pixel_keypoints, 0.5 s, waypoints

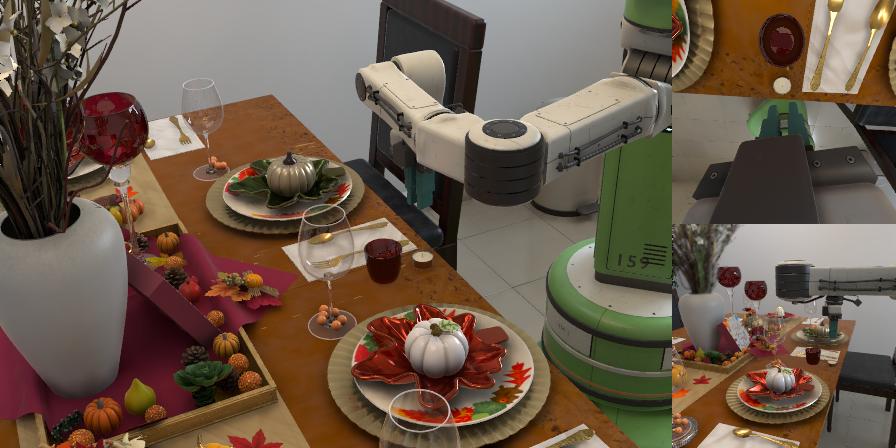R 145 -45 1491, 6 86 51, -62 -37 69, 14. Camera 1628, -6 -86 -51

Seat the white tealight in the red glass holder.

R582441533590535532577524531
